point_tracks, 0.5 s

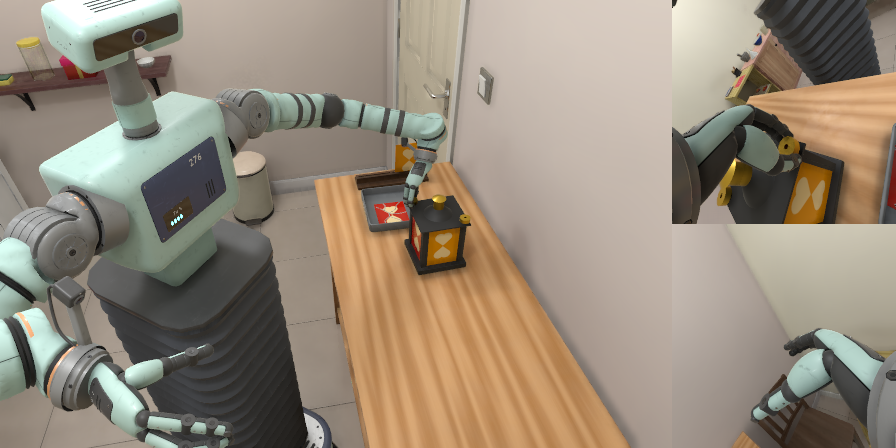R -123 165 484, 91 -6 40, 36 57 -74, 81, tips 13 -10 103, 18 89 104, 3 90 105. L 217 -67 1377, 6 77 63, 44 -59 67, 22, tips 13 -23 104, 20 -57 105, 6 -58 105. Base. Camera 1008, -6 -77 -63
0: (75.3, 414.4, 0.436)
1: (203.2, 350.0, 0.522)
2: (220.7, 433.4, 0.447)
3: (0.013, -0.010, 0.103)
4: (0.018, 0.089, 0.104)
5: (0.003, 0.090, 0.105)
10: (413.3, 163.3, 1.301)
11: (414.1, 195.3, 1.391)
12: (409.1, 203.4, 1.363)
13: (0.013, -0.023, 0.104)
14: (0.020, -0.057, 0.105)
15: (0.006, -0.058, 0.105)
base: (0.000, 0.000, 0.000)

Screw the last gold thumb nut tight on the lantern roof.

0: (75.5, 415.0, 0.436)
1: (203.4, 350.4, 0.521)
2: (220.9, 433.9, 0.447)
10: (413.4, 163.5, 1.301)
11: (414.9, 194.3, 1.395)
12: (408.5, 204.8, 1.359)
13: (0.013, -0.017, 0.104)
14: (0.020, -0.063, 0.106)
15: (0.006, -0.062, 0.105)
